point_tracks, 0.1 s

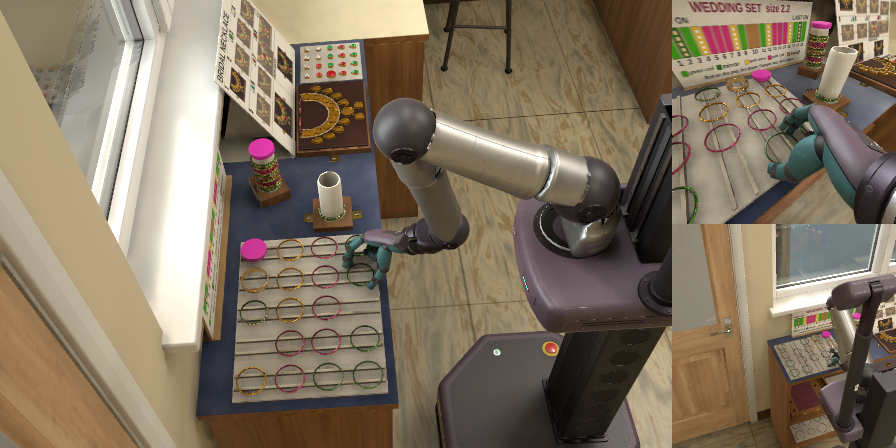R 53 104 1540, -42 78 46, -65 -61 45, 57, tips 15 11 124, 23 83 126, 6 83 126, -9 40 66, -21 39 59. Base. Camera 1297, -6 -62 -78
0: (384.8, 227.9, 1.484)
1: (371.8, 283.3, 1.523)
2: (347.7, 260.1, 1.557)
3: (0.015, 0.011, 0.124)
4: (0.023, 0.083, 0.126)
5: (0.006, 0.083, 0.126)
6: (-0.009, 0.040, 0.066)
7: (-0.021, 0.039, 0.059)
base: (0.000, 0.000, 0.000)

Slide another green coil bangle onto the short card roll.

0: (384.7, 227.9, 1.485)
1: (371.3, 282.8, 1.524)
2: (348.2, 260.5, 1.557)
3: (0.015, 0.013, 0.124)
4: (0.023, 0.084, 0.126)
5: (0.006, 0.081, 0.125)
6: (-0.010, 0.040, 0.064)
7: (-0.021, 0.039, 0.057)
